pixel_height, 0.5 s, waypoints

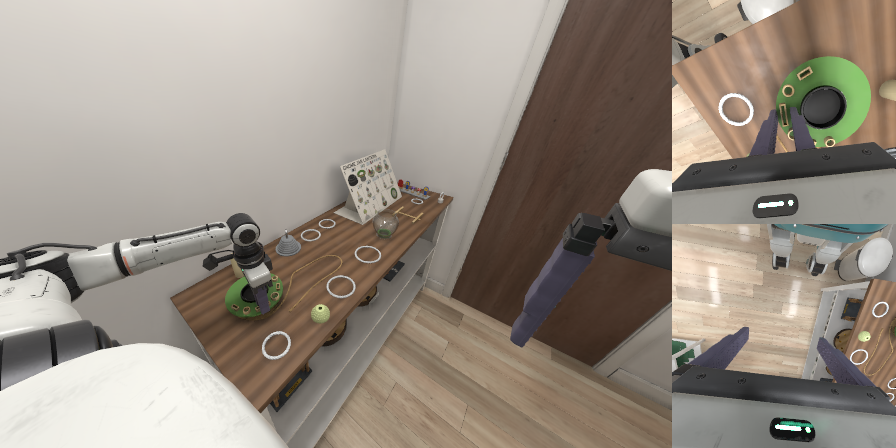R 244 214 92, 0 100 0, -76 0 64, 128. L -210 537 423, 0 100 0, -59 -1 81, 24. Base. Head 40 32. Camera 590, 0 53 85, 100 0 0

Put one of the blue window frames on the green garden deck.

R622377377 L260295083500514500500 B500500500 E500500
